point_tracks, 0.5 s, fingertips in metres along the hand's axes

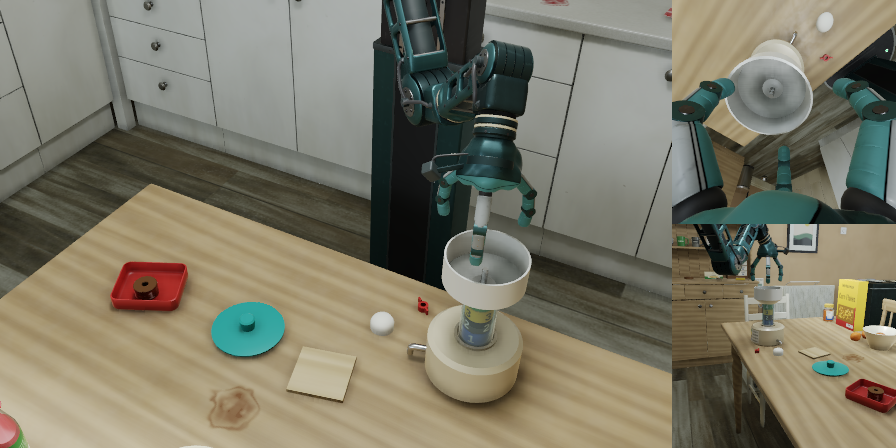R 221 4 1114, 1 78 62, 25 -61 75, 124, tips 0 -70 152, 60 35 152, -61 35 153. Camera 1009, -1 -78 -63
0: (489.5, 159.9, 1.039)
1: (475.3, 256.0, 1.060)
2: (484.9, 198.3, 1.168)
3 thumb: (0.000, -0.070, 0.152)
4 index: (0.060, 0.035, 0.152)
5 middle: (-0.061, 0.035, 0.153)

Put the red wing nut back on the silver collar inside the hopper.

0: (447.2, 144.7, 1.120)
1: (435.6, 226.9, 1.155)
2: (446.5, 187.8, 1.236)
3 thumb: (0.000, -0.058, 0.152)
4 index: (0.040, 0.023, 0.152)
5 middle: (-0.043, 0.024, 0.153)
